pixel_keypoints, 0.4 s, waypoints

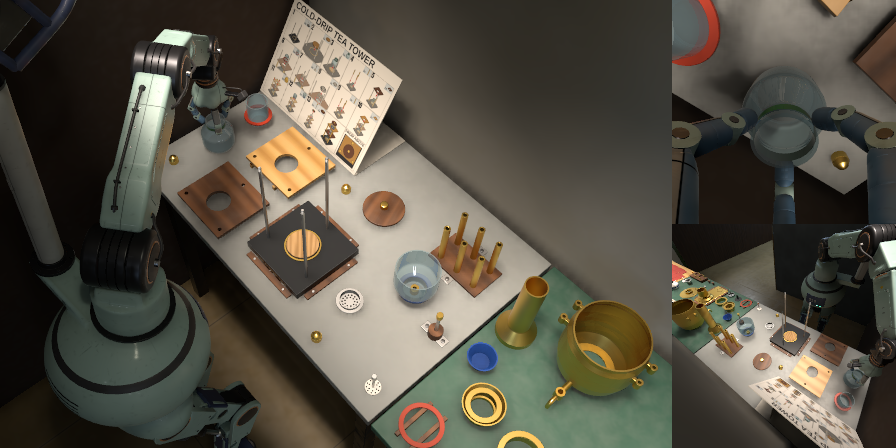R -327 -279 1927, -1 56 83, -66 62 -42, 52, tips 0 -33 146, 30 17 146, -29 17 147. Base. Camera 2256, 1 -56 -83

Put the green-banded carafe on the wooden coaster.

R373298500386337498372353502t500523491i473484487m528483486
